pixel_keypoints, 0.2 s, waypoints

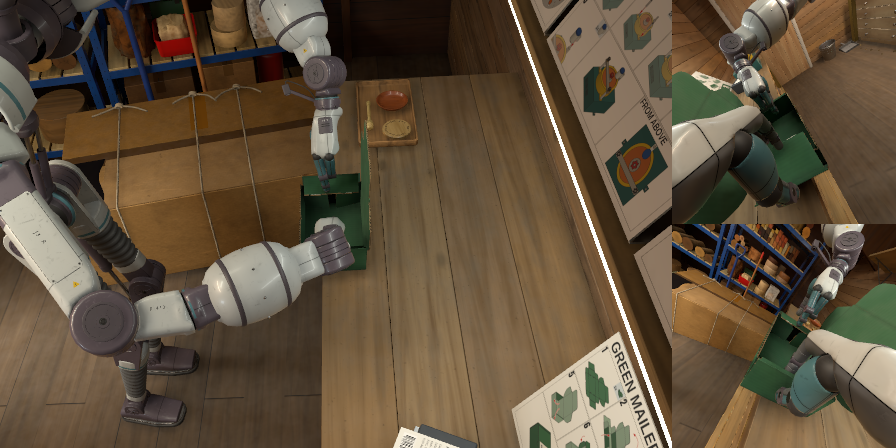R -12 80 1615, 8 55 83, 4 -83 55, 0, tips 22 47 152, 26 70 153, 9 56 79. L -28 -129 1734, 6 67 74, -6 -74 67, 42, tips 21 -16 154, 21 -103 154, 8 -55 93. Base. Camera 1278, -5 -68 -73

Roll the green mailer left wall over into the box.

R489510501494555501494544501t504530487i504474488m500499501 L485367509488411507489437502t500505500i500493500m500501499 B500500500
